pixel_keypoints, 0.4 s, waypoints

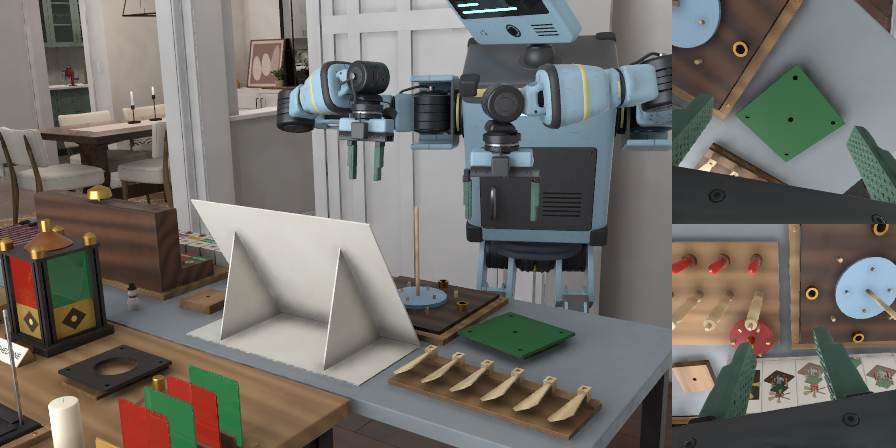R 63 -108 1645, -3 99 15, 89 9 -45, 48. L 313 -20 1431, 4 97 24, 96 3 -27, 110. Base. Camera 551, -4 -97 -24

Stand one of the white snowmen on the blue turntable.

R500339562483415558508418557 L663389500698484500628481500
